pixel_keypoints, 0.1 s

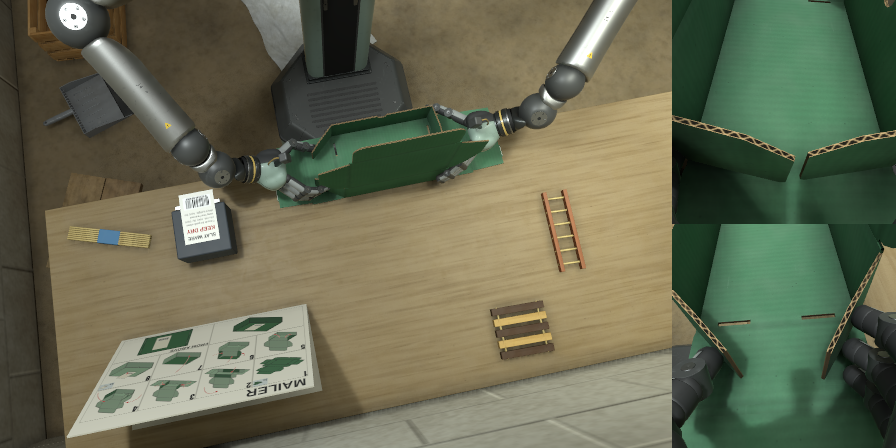R -52 -127 1156, 84 -6 54, 20 96 -19, 82, tips 0 -52 145, 23 52 147, 0 48 147, -23 50 147. L 235 -184 1174, -85 25 46, -18 -96 20, 126, tips 0 94 132, 23 -83 140, 0 -80 143, -23 -77 145. Base. Camera 2009, 0 -20 -98

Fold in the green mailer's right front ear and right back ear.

R430417500474388499481446500t500504500i500494500m500498500r500498500 L646357504590341504603426505t500483510i500504502m500512505r500525507 B500500500
